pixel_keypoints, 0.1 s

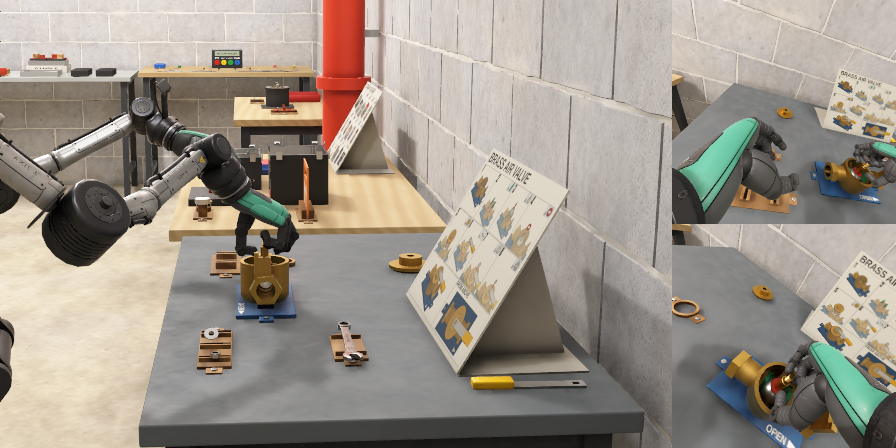R -122 58 1932, -5 93 35, 97 -5 25, 15, tips 17 26 106, 17 68 107, 6 43 74, -10 40 65, -21 39 59. L -220 -88 2155, 33 75 -58, -91 8 -41, 25, tips 15 -19 124, 15 -75 125, 6 -44 74, -10 -40 66, -21 -39 59. Base. Camera 534, 0 -98 -20

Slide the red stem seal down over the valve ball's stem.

R431423496421523497436522496t500508498i501492497m500500497r500500498l500501498 L369365500374431499398429501t500500500i501500500m500500500r500500500l500500500 B500500500
